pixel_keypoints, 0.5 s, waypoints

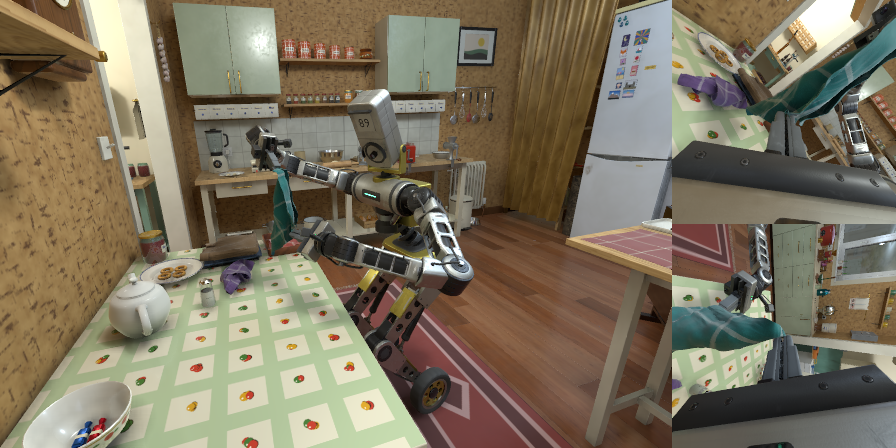R -180 -170 957, 43 62 -66, 27 -78 -56, 2. L -124 31 972, -71 -17 68, 51 -80 33, 2. Base. Camera 1268, -4 -95 -31

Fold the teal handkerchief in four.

R428386500439417497440411503 L485526500461507502455520498 B500500500
